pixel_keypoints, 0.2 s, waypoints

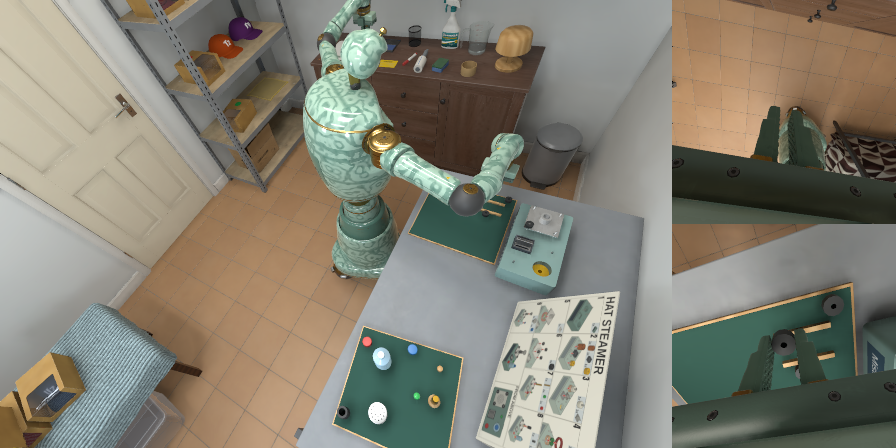R 590 -137 1177, 19 54 82, 83 35 -43, 24. L 161 -979 1648, 18 55 82, 83 35 -42, 11. Base. Camera 1072, -19 -55 -81

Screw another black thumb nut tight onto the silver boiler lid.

R676412463663444463672449467 L527184500 B500500500
